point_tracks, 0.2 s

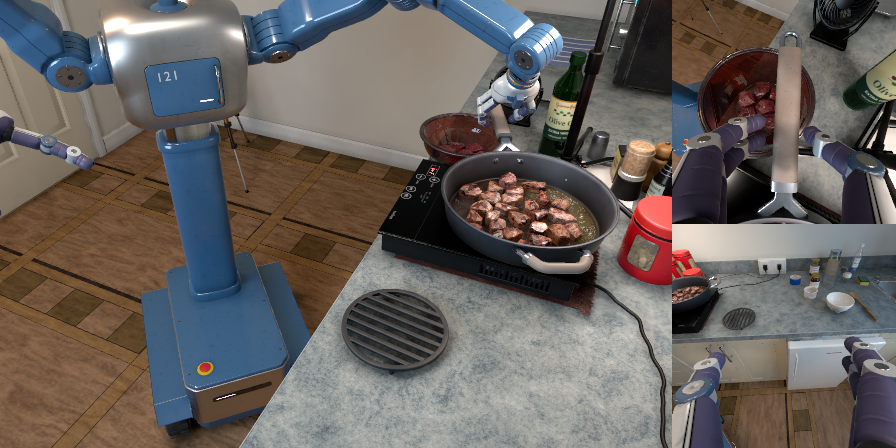R -393 -51 736, 76 65 0, -45 52 -73, 126, tips 0 -75 146, 12 74 147, -12 74 147. L 365 -237 1239, -1 35 94, 100 2 0, 42, tips 0 30 146, 12 -29 147, -12 -29 147. Camera 1634, 0 -79 -61
0: (-31.1, 125.3, 0.736)
1: (80.7, 160.2, 0.789)
2: (-12.0, 212.5, 0.683)
3: (0.000, -0.075, 0.146)
4: (0.012, 0.074, 0.147)
5: (-0.012, 0.074, 0.147)
10: (515.6, 84.9, 1.127)
11: (512.7, 116.7, 1.240)
12: (484.9, 116.3, 1.239)
13: (0.000, 0.030, 0.146)
14: (0.012, -0.029, 0.147)
15: (-0.012, -0.029, 0.147)

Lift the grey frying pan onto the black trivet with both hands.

0: (-31.2, 125.3, 0.736)
1: (80.7, 160.2, 0.789)
2: (-12.2, 212.6, 0.683)
10: (514.4, 88.7, 1.135)
11: (509.2, 120.0, 1.247)
12: (486.4, 119.6, 1.247)
13: (0.000, 0.025, 0.146)
14: (0.012, -0.023, 0.147)
15: (-0.012, -0.023, 0.147)
